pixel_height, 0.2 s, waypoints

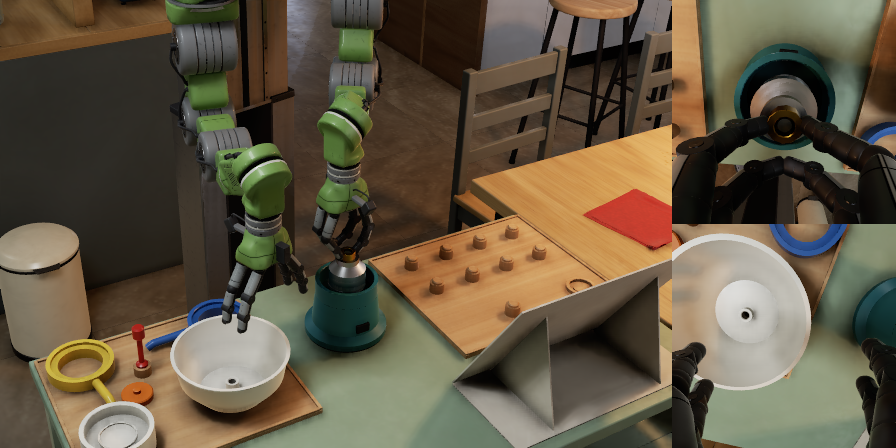R -102 961 1291, 0 100 0, 66 0 75, 126, tips 18 -74 147, 18 74 147, -18 74 147, -18 -74 147. L 29 963 1470, 0 100 0, -84 0 -55, 21, tips 20 18 146, 18 -18 146, -18 -5 141, -18 5 141. Base. Camera 1144, 1 53 85, 100 -2 0

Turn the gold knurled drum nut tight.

R265300184500500500500r500500500 L341246181500497500485t499483493i501523490m500515492r500485491 B500500500
